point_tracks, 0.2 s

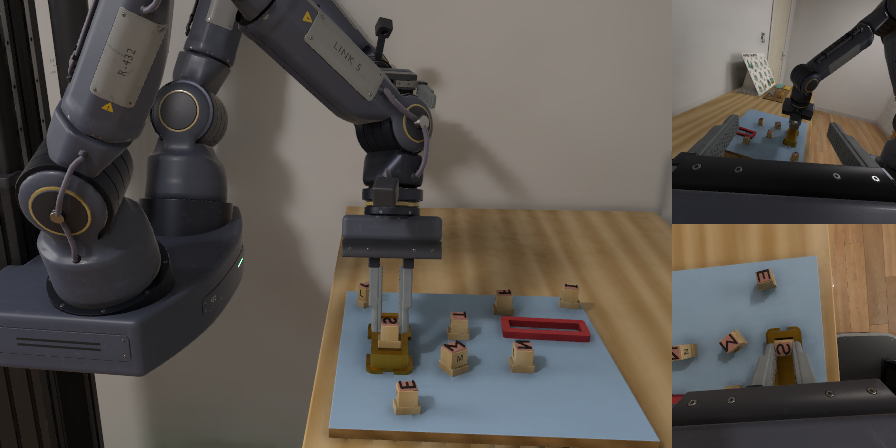R 62 111 803, -2 100 -1, -100 -2 8, 19. L 85 -191 1066, 14 40 -91, -99 -2 -16, 110. Base. Camera 1236, 0 -94 -34
0: (391.2, 215.6, 0.804)
1: (406.1, 321.0, 0.801)
2: (371.9, 320.0, 0.804)
10: (375.9, 80.4, 1.175)
11: (349.1, 95.1, 1.056)
12: (432.4, 99.3, 1.077)
base: (0.000, 0.000, 0.000)

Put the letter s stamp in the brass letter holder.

0: (390.8, 220.5, 0.804)
1: (403.2, 325.7, 0.802)
2: (374.5, 324.9, 0.805)
10: (375.9, 80.4, 1.175)
11: (349.1, 95.2, 1.056)
12: (432.5, 99.2, 1.077)
